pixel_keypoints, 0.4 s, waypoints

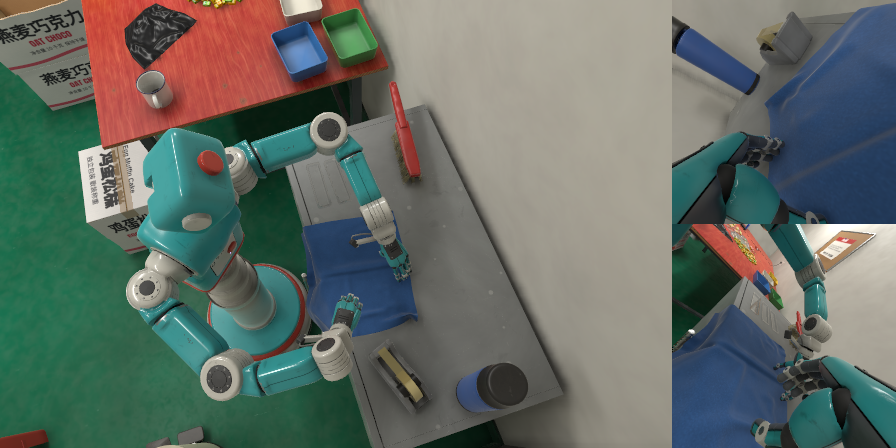R 17 186 1004, 10 19 98, 23 -96 16, 36, tips 10 8 82, 13 54 83, 2 54 82, -9 55 80, -18 55 72. L 131 100 1145, 6 41 91, -54 -75 37, 63, tips 10 5 81, 14 -70 82, 3 -70 82, -8 -70 80, -18 -68 68. Camera 1908, -5 -39 -92

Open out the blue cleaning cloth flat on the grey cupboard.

R502630500504653499510609500t500500500i501500500l500500500 L596518507577529505602565507t499499500i500500500m500500500r500500501l500500500
